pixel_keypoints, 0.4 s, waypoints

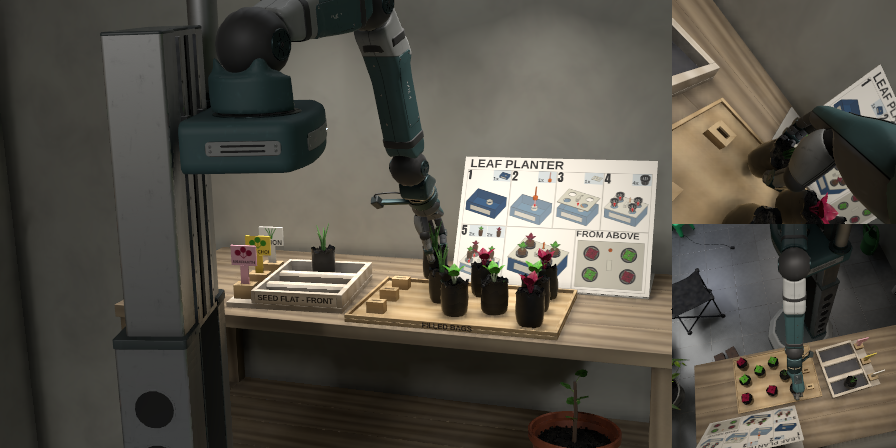R 212 63 2114, 20 97 16, 34 -22 91, 45, tips 15 16 124, 21 77 126, 4 76 125. Base. Camera 634, -4 -97 -22

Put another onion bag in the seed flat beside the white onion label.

R553418506561503511565495505t500506499i500494499m500497499
